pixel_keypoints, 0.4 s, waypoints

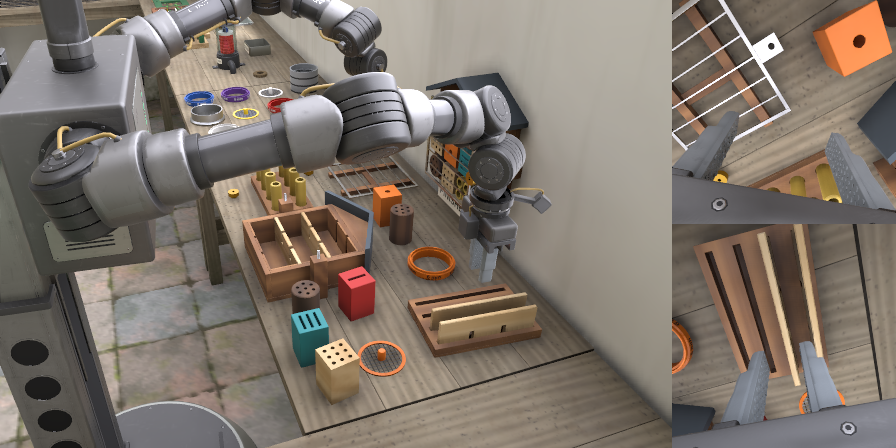R 252 78 1072, 0 84 54, 25 52 -82, 28. L 65 -179 1462, 0 84 54, -41 49 -77, 76. Base. Camera 1585, 0 -84 -54

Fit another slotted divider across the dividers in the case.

R635479492621555493634580493 L527315499518399499533375499 B500500500
